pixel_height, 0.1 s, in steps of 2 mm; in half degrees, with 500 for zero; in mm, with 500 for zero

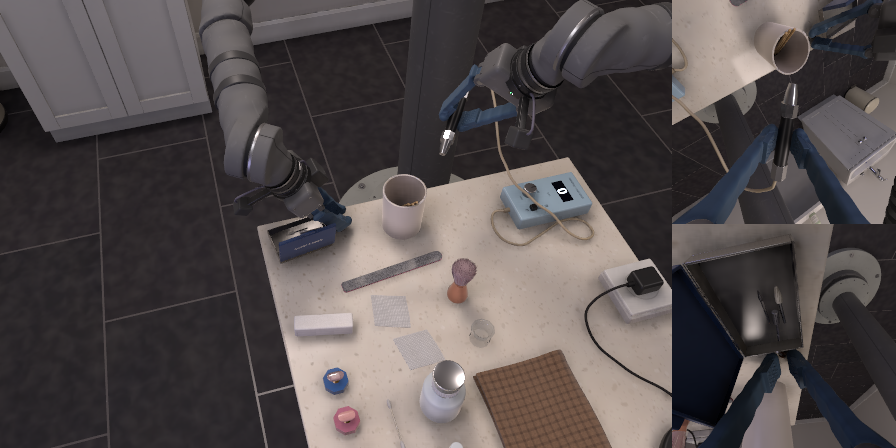R -13 832 637, 46 87 19, -38 0 93, 10. L 173 650 693, -43 81 40, -83 -53 17, 17. Camera 1611, -2 80 60, 100 2 0

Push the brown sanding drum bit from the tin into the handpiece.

R337216389497500507500 L456114481500500500483
